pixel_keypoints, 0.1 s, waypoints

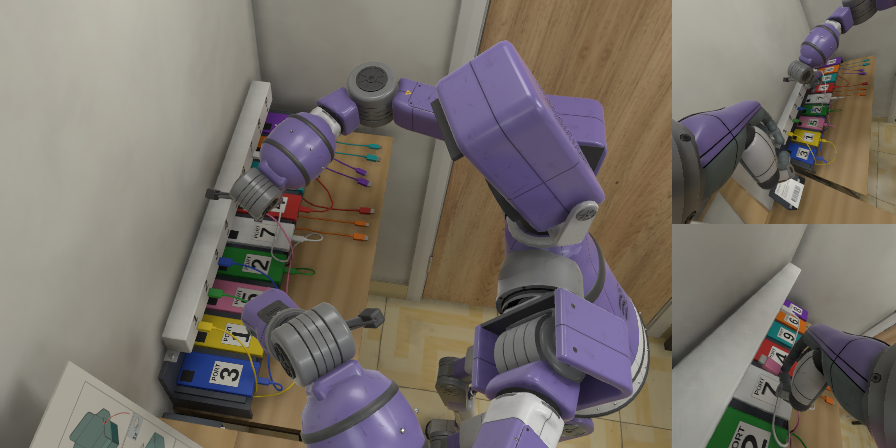R -154 -25 1344, -11 58 80, 22 -77 59, 0, tips 17 38 107, 19 52 108, 7 45 62, -10 43 56. L -71 161 884, 0 58 82, 58 67 -47, 5, tips 17 -32 106, 18 -62 108, 6 -43 74, -10 -41 66. Base. Camera 2078, 0 -58 -82

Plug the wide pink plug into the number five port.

R427426500424486500427476500t502507496i501493496m500500500r500500500 L441609500454684499442661501t500500501m500500499r500500500 B500500500
